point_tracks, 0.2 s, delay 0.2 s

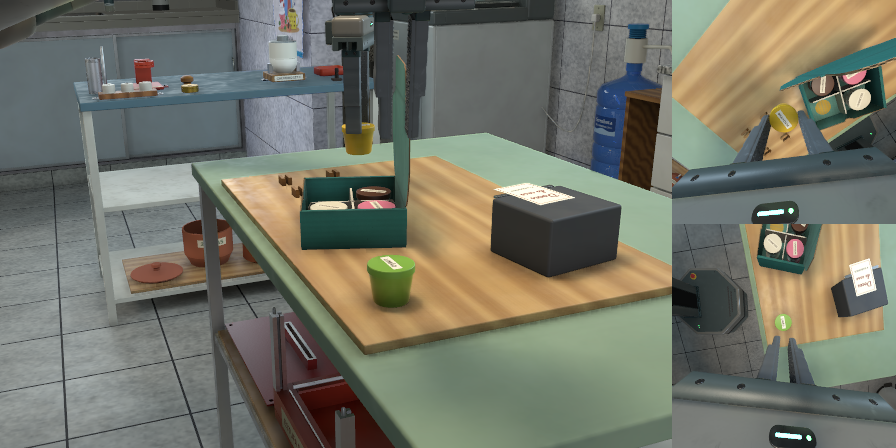R 63 -102 769, 2 87 50, 100 -4 3, 16. L 34 -162 1210, 3 95 32, -22 32 -92, 52. Base. Camera 377, -2 -95 -32
0: (400.5, 2.5, 0.709)
1: (379.8, 123.0, 0.768)
2: (414.9, 121.8, 0.770)
10: (355.1, 44.2, 1.171)
11: (352.0, 125.7, 1.177)
12: (360.7, 116.9, 1.243)
base: (0.000, 0.000, 0.000)

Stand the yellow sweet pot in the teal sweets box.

0: (400.8, 2.7, 0.709)
1: (380.1, 123.2, 0.768)
2: (415.2, 122.0, 0.769)
10: (328.5, 58.7, 1.089)
11: (330.0, 146.1, 1.094)
12: (330.9, 136.0, 1.160)
